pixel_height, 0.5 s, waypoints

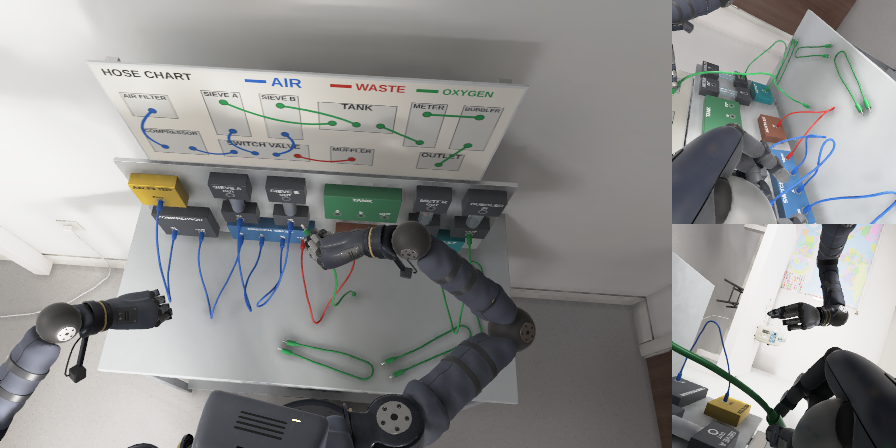R -54 957 411, -61 45 65, -73 1 -68, 0, tips 15 36 124, 16 58 126, 7 45 62, -10 43 56, -22 42 51. L -403 1073 284, 0 90 43, -100 0 0, 18, tips 15 -23 125, 15 -71 125, 6 -43 74, -10 -41 66, -21 -39 60. Base. Camera 1442, 0 91 42, 100 1 0

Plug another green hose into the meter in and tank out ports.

R267195676514515512501t505530486i506470484m500500501r500500500l500500500 L155310369500500500499t500500500i500500500m500500500r500500500l500500500 B500500500
